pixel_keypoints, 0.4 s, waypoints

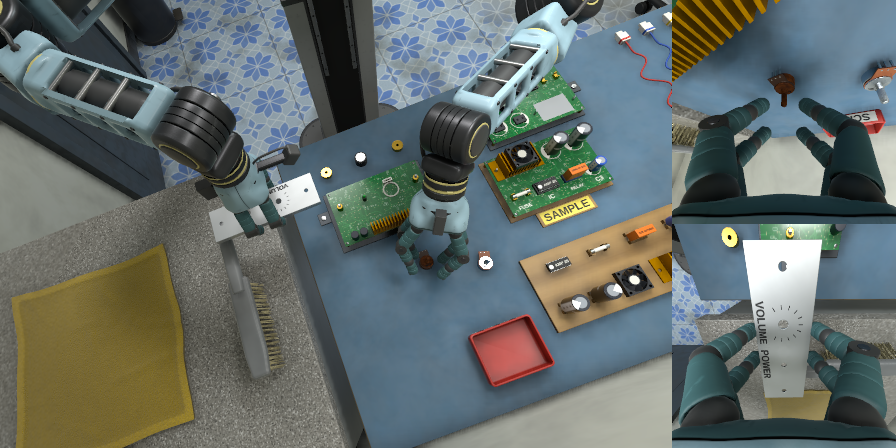R -117 -27 603, 15 33 93, 33 87 -36, 50, tips 18 -34 131, 19 33 131, -19 33 131, -19 -34 131. L 150 62 607, -1 81 59, 97 14 -18, 29, tips 19 23 131, 19 -23 131, -19 -23 131, -19 22 131. Base. Camera 660, -14 -33 -93

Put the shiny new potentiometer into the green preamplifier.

R397423500423451495432495504t500514497i500478494m500477494r500524494 L653452393646557414609541422t500500500i500500500m500500500r500501500 B500500500
